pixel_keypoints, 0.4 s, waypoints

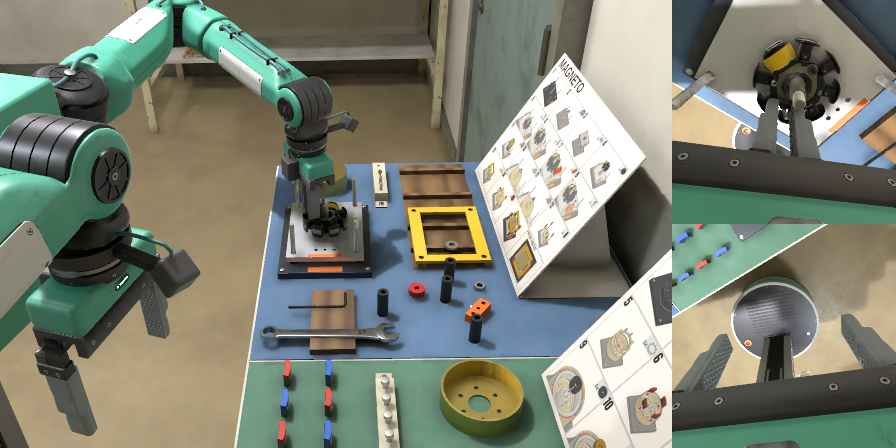R -192 130 607, 2 82 56, -32 54 -78, 110. L -45 -27 1219, 3 82 57, 45 50 -74, 12. Base. Camera 731, -2 -82 -57

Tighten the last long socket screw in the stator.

R257557500324644500243798500 L471388501476481504473472497 B500500500
